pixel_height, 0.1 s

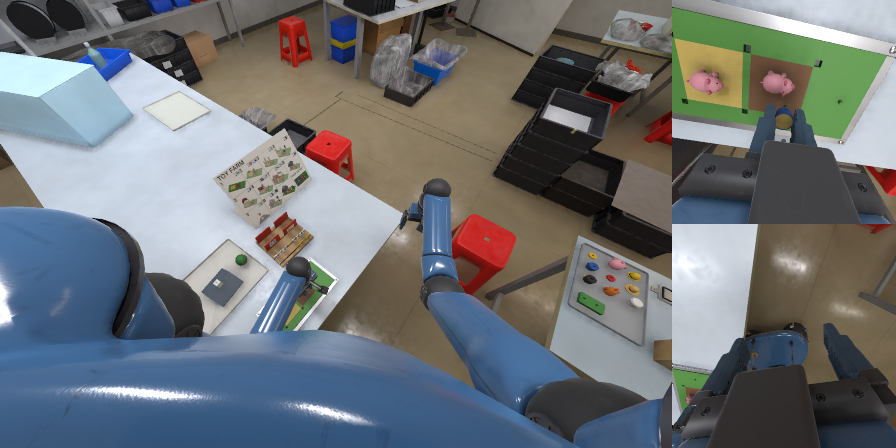R 309 753 450, 0 100 0, 97 0 -23, 94. L -118 888 249, -1 100 0, 63 1 78, 23. Base. Camera 951, 0 85 53, 100 0 0

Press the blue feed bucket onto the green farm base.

R414227198 L307290045500500499477
